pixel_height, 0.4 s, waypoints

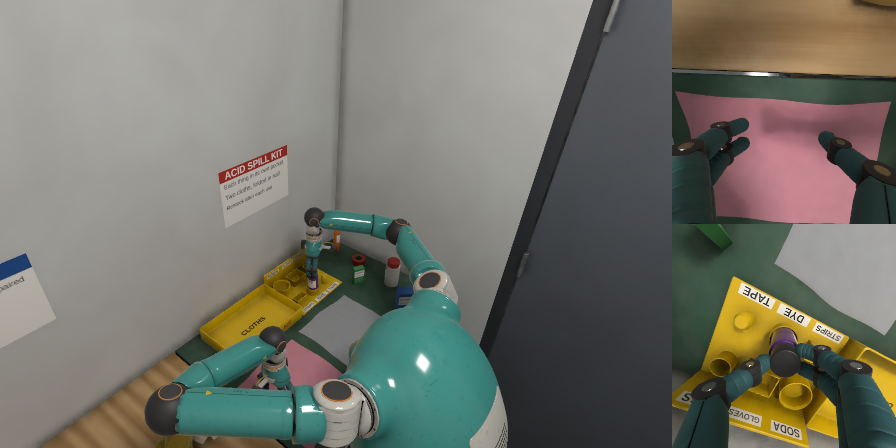R -51 1007 1216, -1 100 -3, -13 -3 -99, 25, tips 0 -21 145, 12 20 147, -12 21 147. L -129 1062 717, 1 100 -2, -78 2 62, 76, tips 0 47 145, 12 -46 146, -12 -46 146. Base. Camera 1117, 2 55 84, 100 -3 0

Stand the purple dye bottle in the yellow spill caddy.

R312268120500500500509t500495500i500505500m500505500 L277397055500500500501t500500500i500501500m500501500
